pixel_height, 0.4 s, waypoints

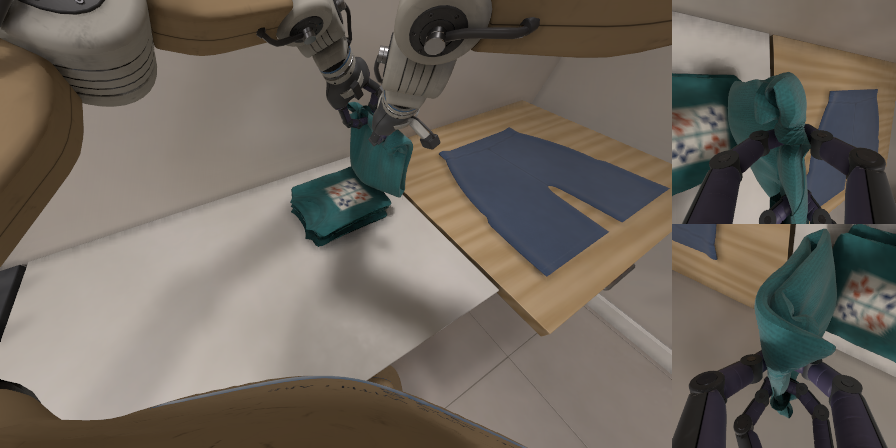R 109 257 448, 8 74 67, -76 48 -44, 4, tips 0 -16 145, 0 5 143. L 68 260 512, 41 81 42, 71 -58 41, 5, tips 0 21 145, 0 -1 142. Base. Head 6 52. Camera 495, 0 79 62, 100 0 0

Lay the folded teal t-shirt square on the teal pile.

R386131237501504500496t500524488i500473482 L365117234502504500495t500476489i500526483 B500500500 E500500
